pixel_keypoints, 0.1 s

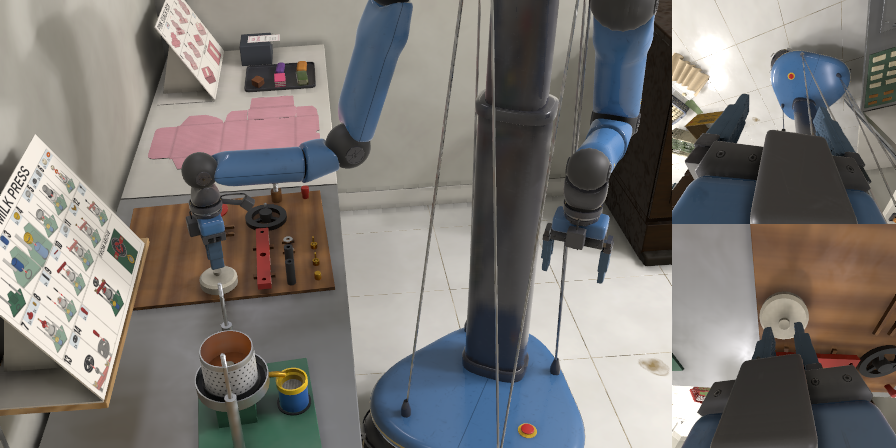R -265 75 1738, 5 83 56, -34 -51 79, 30. L 461 86 1532, 5 82 57, -90 -21 38, 94. Base. Camera 1115, -5 -82 -57

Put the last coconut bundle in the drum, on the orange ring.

R371487503 L742488500 B500500500
